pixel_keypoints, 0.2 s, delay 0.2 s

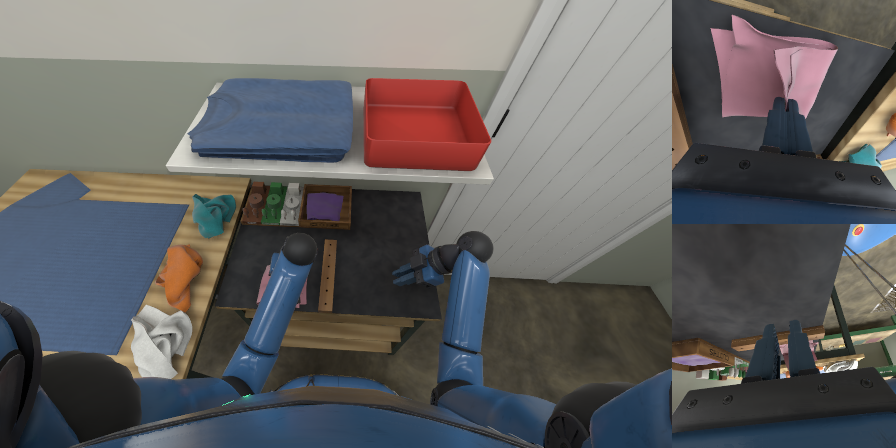R 177 151 759, -60 44 67, -5 81 -58, 15. L -153 153 781, -33 43 84, -94 -19 -28, 3. Head 3 54. Camera 794, 0 -58 -81

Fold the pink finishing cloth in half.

L464561522451579516455581514 E501500
